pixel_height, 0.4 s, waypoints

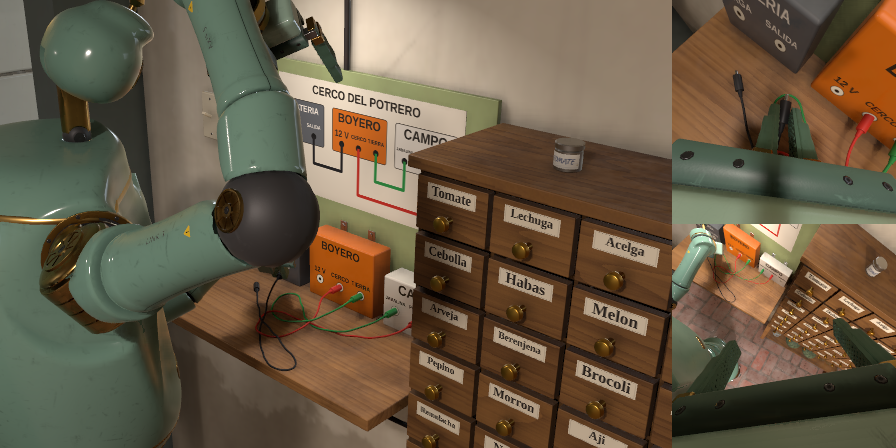R -55 232 1017, 38 73 56, 91 -41 -8, 110. L -116 770 1632, 16 79 59, 96 2 -28, 12. Base. Camera 849, 0 37 93, 100 -1 0

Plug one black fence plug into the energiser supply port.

R289088616 L295280066499536499488 B500500500
